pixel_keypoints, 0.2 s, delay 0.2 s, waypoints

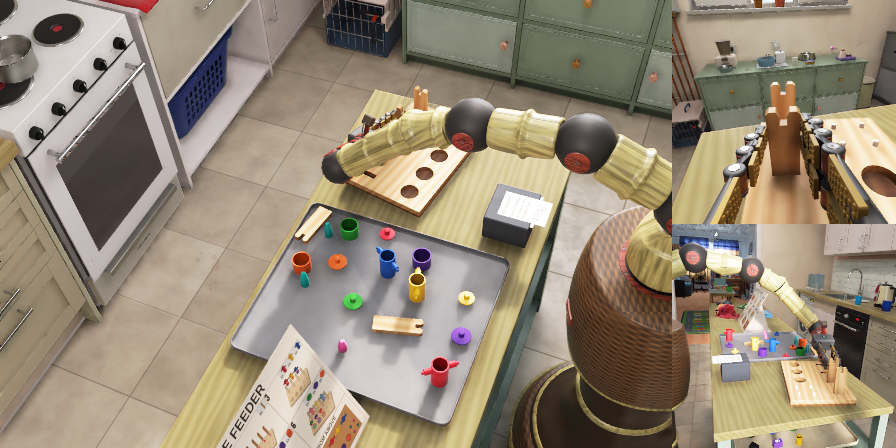R 166 -274 2117, 58 -49 65, 81 41 -41, 36. Base. Camera 1580, -7 -63 -77

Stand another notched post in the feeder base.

R537372500550336502574351498 B500500500
